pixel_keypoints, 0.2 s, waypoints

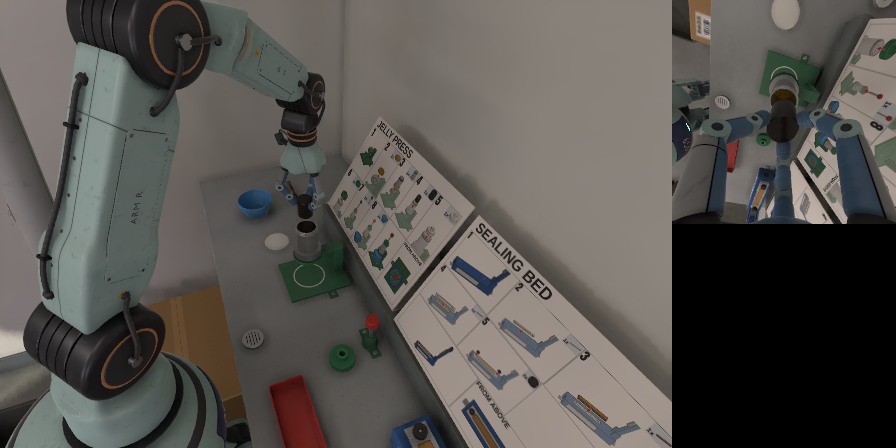R -70 -58 878, -1 75 66, 99 -9 13, 35, tips 0 -26 146, 21 12 146, -23 12 147. Base. Camera 1571, 1 -75 -66

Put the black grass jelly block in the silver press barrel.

R466393500460462501477460499t500505498i494498498m507496498 B500500500
